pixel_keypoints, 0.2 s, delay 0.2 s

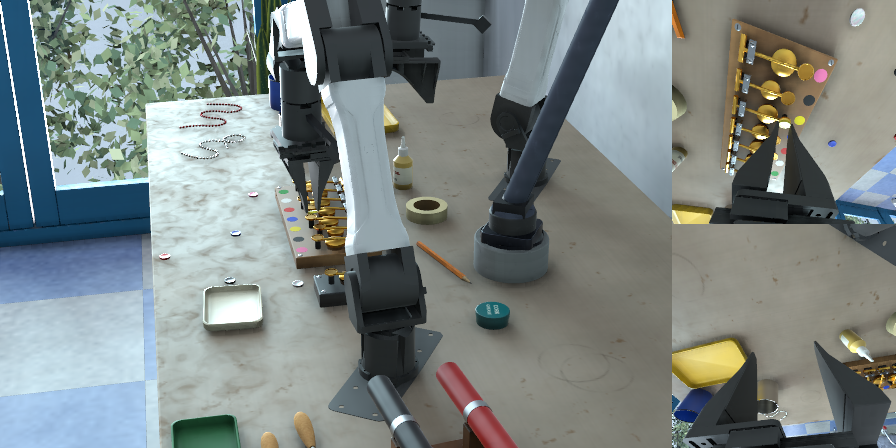R 147 -224 1840, -4 91 41, 17 41 -90, 75. L -35 -29 1577, 2 89 46, -96 14 -24, 14. Camera 705, -3 -90 -43

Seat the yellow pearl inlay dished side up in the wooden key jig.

R592192500580286500594311500 L473354501464472502484468501
